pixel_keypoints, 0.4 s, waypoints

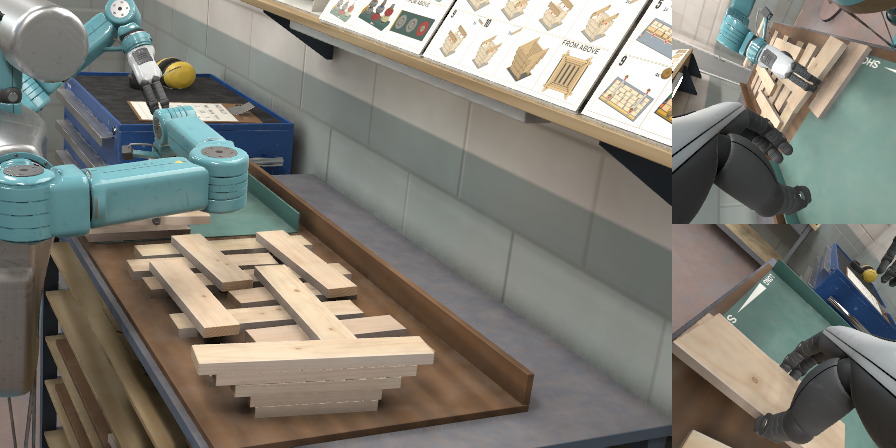R -351 -23 1994, -10 95 29, -31 -31 90, 51, tips 15 14 124, 21 80 125, 4 80 125. L -380 -237 2196, 22 87 43, -42 -32 85, 40, tips 15 -19 124, 21 -74 125, 4 -75 125. Base. Camera 696, 10 -95 -31

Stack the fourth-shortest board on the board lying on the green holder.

R305400517307495521300481513t503540488i500474494m500485496 L305253500318327501326337499t500500500i500499500m500500499 B499500500
